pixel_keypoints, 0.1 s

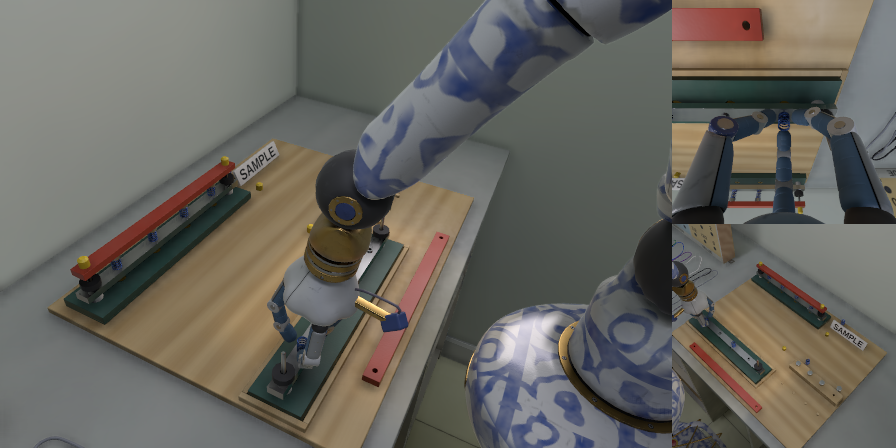R -41 149 614, -23 72 66, -81 23 -54, 22, tips 0 -19 146, 16 10 146, -16 9 147. Base. Camera 564, 6 -79 -61

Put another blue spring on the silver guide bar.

R487560477479648478454664482t500500500i500500500m501500500 B500500500
